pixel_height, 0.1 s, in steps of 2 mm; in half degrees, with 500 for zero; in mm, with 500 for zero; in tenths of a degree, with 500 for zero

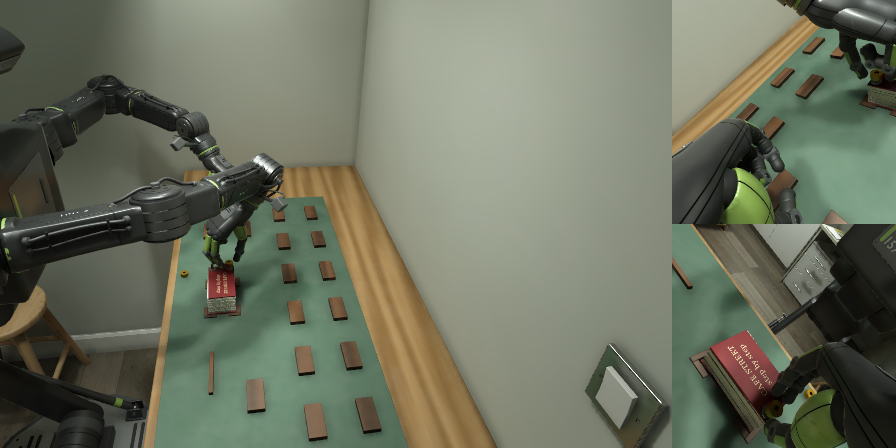R -209 682 904, -1 100 1, -83 -1 -56, 22, tips 15 28 125, 24 65 125, 7 65 125, -10 41 65, -21 39 60. L -255 664 1105, -6 98 -20, -96 0 28, 9, tips 18 -30 107, 18 -64 108, 7 -43 74, -10 -40 66, -21 -39 59. Base. Camera 1587, 3 53 84, 100 -6 0

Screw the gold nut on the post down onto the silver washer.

R228259451500466499499t500499500m500500500r500500499l499500500 L224206462500500500501t500500501i500500500m500500500r500500500l500500500 B500500500
